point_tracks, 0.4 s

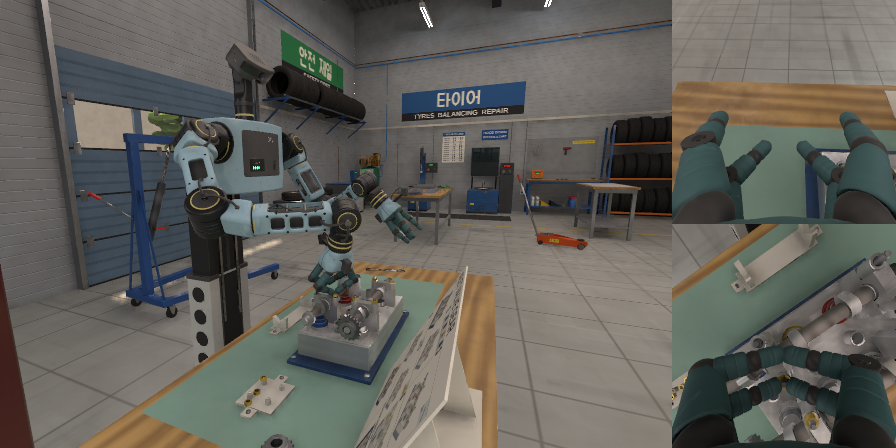R -15 174 871, -16 88 44, 85 -10 52, 0, tips 19 -6 107, 19 6 107, -19 9 109, -19 -10 109. L 240 32 1079, 66 73 -14, -38 18 -91, 112, tips 19 66 131, 19 -66 131, -19 -22 132, -19 23 131. Base. Camera 463, -1 -99 -17
0: (337.1, 251.2, 0.818)
1: (325.9, 291.4, 0.866)
2: (332.6, 289.9, 0.876)
3: (0.019, -0.006, 0.107)
4: (0.019, 0.006, 0.107)
5: (-0.019, 0.009, 0.109)
6: (-0.019, -0.010, 0.109)
10: (384.5, 205.8, 1.096)
11: (406.3, 237.7, 1.020)
12: (413.9, 229.1, 1.139)
13: (0.019, 0.066, 0.131)
14: (0.019, -0.066, 0.131)
15: (-0.019, -0.022, 0.132)
16: (-0.019, 0.023, 0.131)
base: (0.000, 0.000, 0.000)

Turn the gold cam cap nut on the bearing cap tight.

0: (329.4, 252.1, 0.818)
1: (335.4, 290.4, 0.876)
2: (342.0, 291.9, 0.866)
3: (0.019, -0.007, 0.108)
5: (-0.019, 0.006, 0.107)
6: (-0.019, -0.006, 0.107)
10: (384.6, 205.8, 1.095)
11: (406.4, 237.7, 1.019)
12: (414.0, 229.1, 1.139)
13: (0.019, 0.066, 0.130)
